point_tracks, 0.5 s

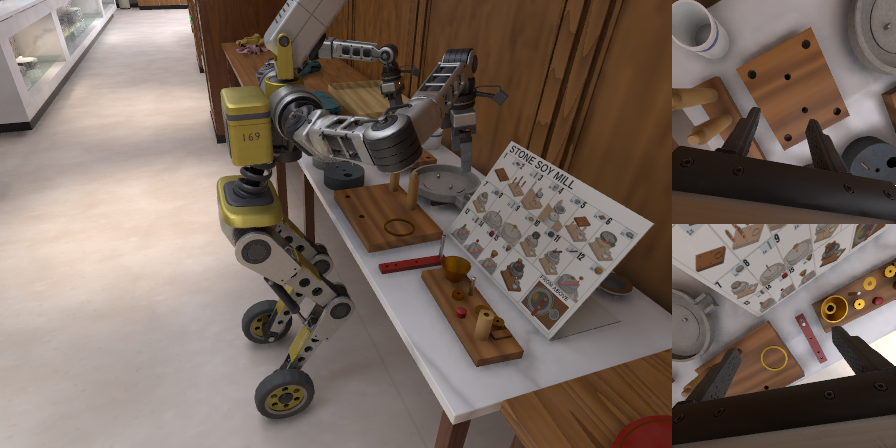R 291 -159 1023, 17 83 53, -5 54 -84, 110. L 226 -402 1595, 23 87 43, -40 49 -78, 56. Base. Camera 697, 1 -84 -54
0: (458.9, 104.7, 0.960)
1: (454.8, 144.0, 1.078)
2: (465.5, 166.9, 0.968)
10: (391.4, 79.2, 1.543)
11: (394.1, 115.7, 1.565)
12: (400.0, 109.6, 1.624)
base: (0.000, 0.000, 0.000)

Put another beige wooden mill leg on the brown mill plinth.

0: (459.0, 104.7, 0.960)
1: (454.8, 144.1, 1.078)
2: (465.5, 166.9, 0.968)
10: (387.2, 72.9, 1.639)
11: (392.0, 107.2, 1.665)
12: (394.2, 101.2, 1.728)
